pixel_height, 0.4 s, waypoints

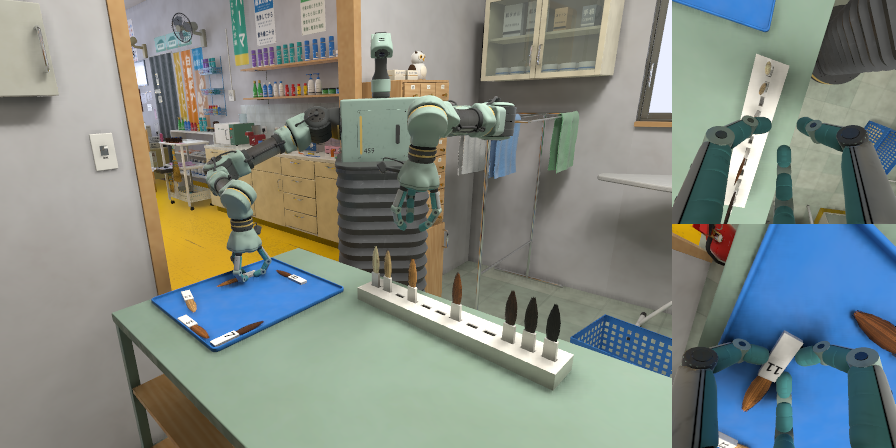R -266 483 1080, 1 100 2, 72 0 -70, 28, tips 0 -26 133, 19 11 133, -16 9 132. L 167 282 918, -9 99 13, 0 -13 99, 34, tips 0 25 146, 21 -13 147, -22 -13 147. Base. Camera 487, -1 29 96, 100 3 0

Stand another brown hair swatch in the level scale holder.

R249269028497491498480t500507497i493496496m506496495 L403220202507468522501t500500500i500500500m500500500 B500500500
